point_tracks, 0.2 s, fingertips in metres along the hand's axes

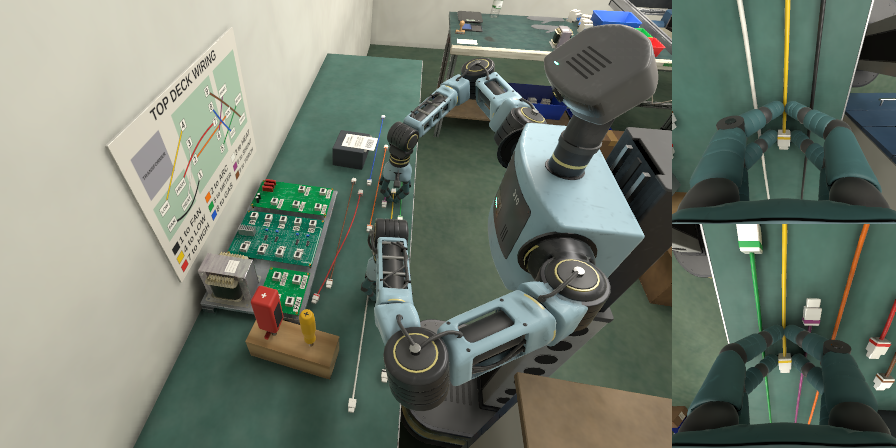R 187 -93 1193, 0 68 73, -99 -11 10, 0, tips 19 -7 131, 19 8 131, -19 16 131, -19 -14 131. L 115 173 944, 0 68 73, 98 15 -14, 0, tips 19 9 131, 19 -8 131, -19 -15 131, -19 15 131. Base. Camera 822, 0 -68 -73
0: (397.4, 164.6, 1.105)
1: (395.8, 194.6, 1.192)
2: (389.6, 193.9, 1.194)
3 thumb: (0.019, -0.007, 0.131)
4 index: (0.019, 0.008, 0.131)
5 middle: (-0.019, 0.016, 0.131)
6 ring: (-0.019, -0.014, 0.131)
10: (384.6, 262.1, 0.856)
11: (383.9, 291.2, 0.943)
12: (376.0, 289.8, 0.945)
13 thumb: (0.019, 0.009, 0.131)
14 index: (0.019, -0.008, 0.131)
15 middle: (-0.019, -0.015, 0.131)
16 ring: (-0.019, 0.015, 0.131)
base: (0.000, 0.000, 0.000)

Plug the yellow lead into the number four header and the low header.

0: (397.5, 164.7, 1.105)
1: (396.0, 194.7, 1.192)
2: (389.7, 194.0, 1.194)
3 thumb: (0.019, -0.002, 0.131)
4 index: (0.019, 0.002, 0.131)
6 ring: (-0.019, -0.015, 0.132)
10: (384.6, 262.3, 0.857)
11: (383.9, 291.3, 0.943)
12: (376.0, 289.9, 0.946)
13 thumb: (0.019, 0.005, 0.131)
14 index: (0.019, -0.003, 0.131)
16 ring: (-0.019, 0.016, 0.131)
